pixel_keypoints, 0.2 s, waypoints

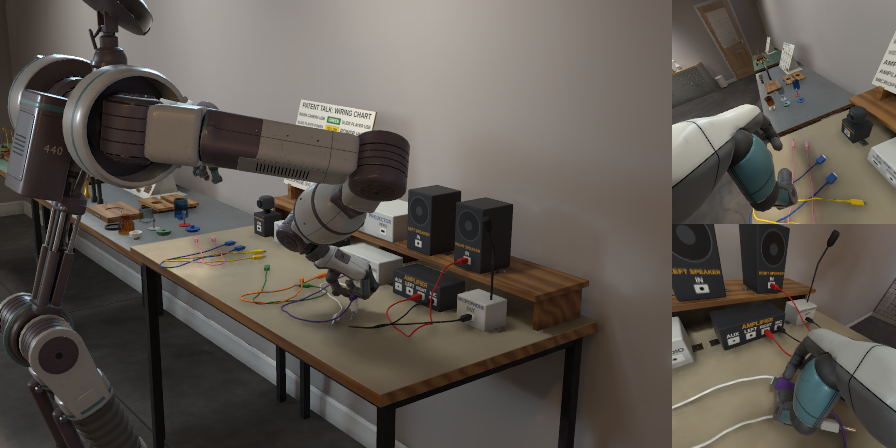R 49 189 2139, 12 80 59, 95 8 -30, 6, tips 24 37 133, 27 73 135, 9 55 85. L -382 -127 2549, 20 90 39, 59 21 -78, 20, tips 24 -30 134, 25 -87 135, 8 -54 93. Base. Camera 1571, 0 -97 -26

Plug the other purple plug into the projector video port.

R517546518521600517528601517t501507497i501493497m500500496 L365382501378438500372435500t500500500i500500500m500500500 B500500500
